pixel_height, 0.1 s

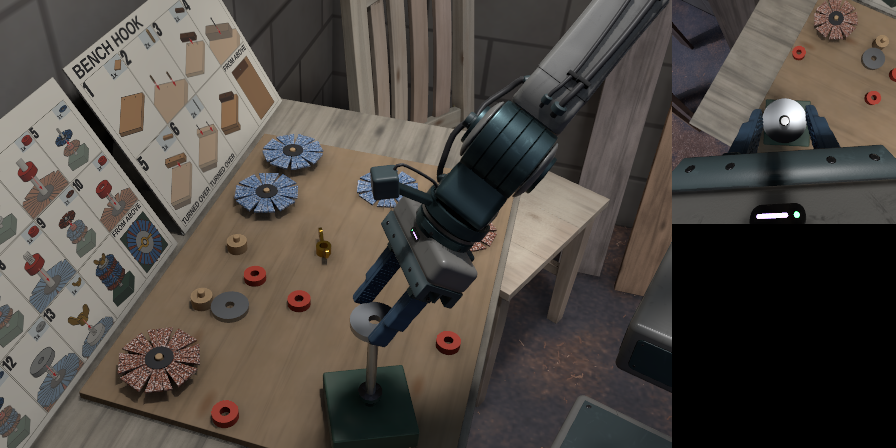R 44 575 533, -52 84 -13, -25 0 97, 49. Base. Camera 767, 0 65 76, 100 -1 0

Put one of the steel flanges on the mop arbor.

R373318184500500500490 B500500500
